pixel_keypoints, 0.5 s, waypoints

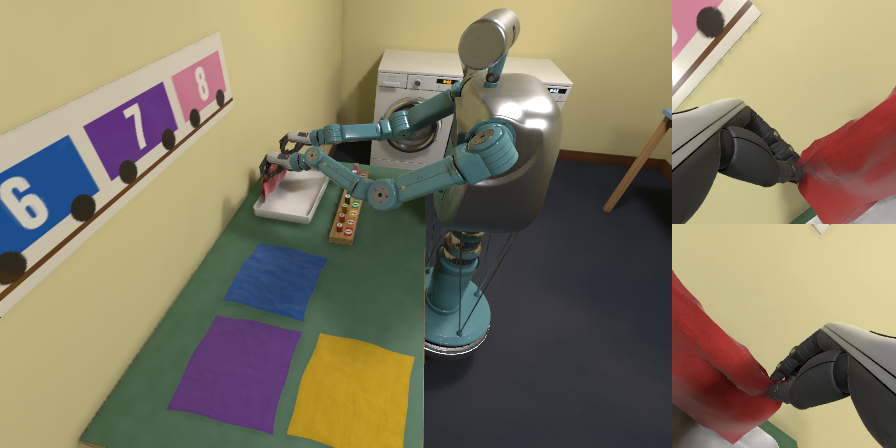R -207 -293 1388, -55 53 64, -80 -56 -23, 0, tips 15 43 124, 21 56 126, 4 60 124. L -254 -182 1228, -56 53 64, 80 56 24, 0, tips 16 -37 126, 21 -50 125, 3 -48 126. Base. Camera 818, 1 -75 -66

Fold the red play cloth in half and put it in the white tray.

R457363505t501513495i499490496m500498499 L437393505427428506420420504t501480493i499508496m502505497 B500500500
